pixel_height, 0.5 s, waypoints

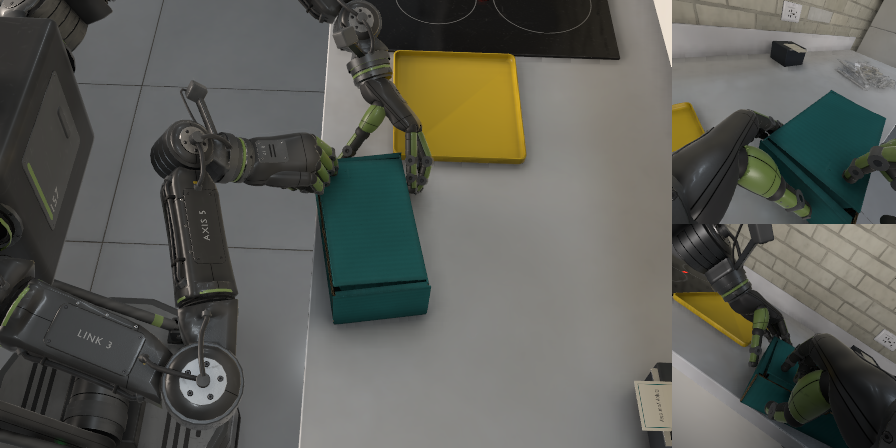R -29 937 761, 35 91 23, 92 -38 12, 29, tips 15 15 125, 15 75 125, 7 43 74, -10 40 66, -22 39 60. L 66 967 792, -31 67 -68, -91 0 42, 96, tips 15 12 123, 21 -105 125, 4 -106 125, -13 -107 122, -28 -104 102. Base. Camera 1023, 0 81 59, 100 0 0

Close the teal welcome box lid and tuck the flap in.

R317168101500500501502t500500500i500504500m500500500r500500500l500500499 L377172056500500500500t500499500i500499500m500501500r500501500l500500500 B500499500
